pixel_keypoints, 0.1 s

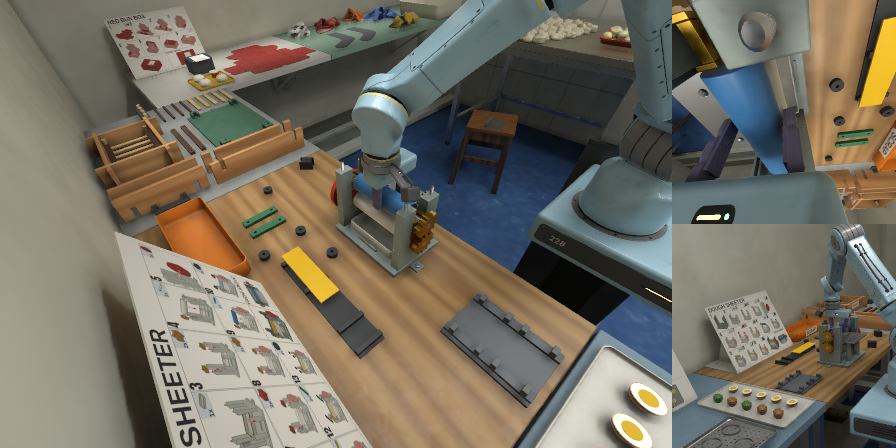R 87 -45 611, 6 70 71, -78 48 -40, 54. Base. Camera 539, -6 -71 -70

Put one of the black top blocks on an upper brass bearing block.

R544361458556433465528458463 B500500500
